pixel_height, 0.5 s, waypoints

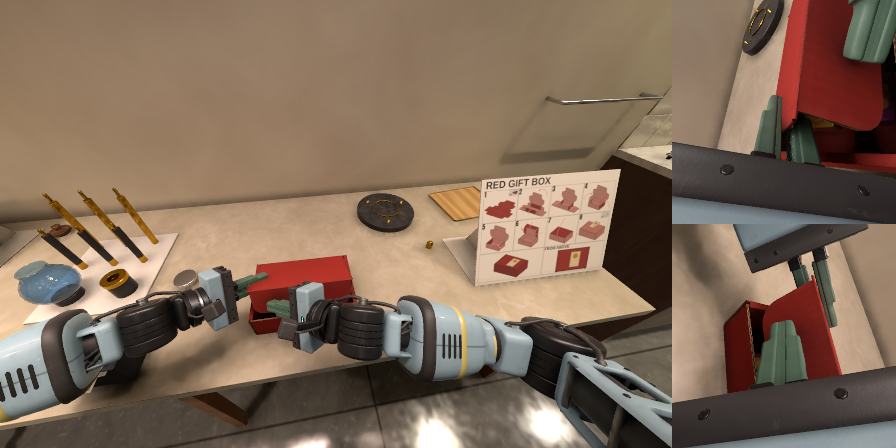R -130 443 234, -81 42 41, -7 -76 64, 0. L -172 447 301, 67 35 66, 6 86 -51, 6. Base. Head 0 42. Camera 569, 0 67 74, 100 0 0

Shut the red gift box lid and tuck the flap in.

R276309108500501500500 L262286108519501500494 B500500500
